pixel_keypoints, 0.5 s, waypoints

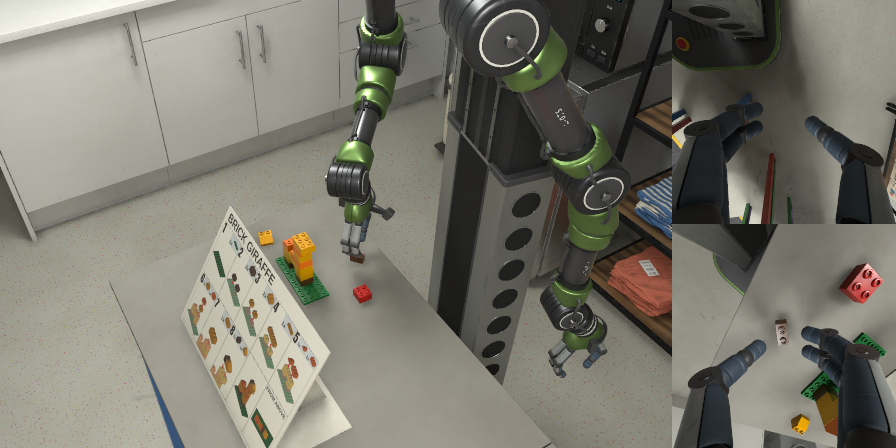R 51 46 1614, 0 78 62, -38 57 -73, 39, tips 0 -29 145, 12 27 147, -12 27 147. L 537 319 1560, 3 73 68, 98 -16 12, 46, tips 0 32 145, 12 -31 147, -12 -31 147. Base. Camera 1985, -2 -73 -68

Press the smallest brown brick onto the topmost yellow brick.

R520486509522537506518549520t500515500i500483500m500484500 L746660500748706499722713500t500500500i500500500m500500500 B500500500
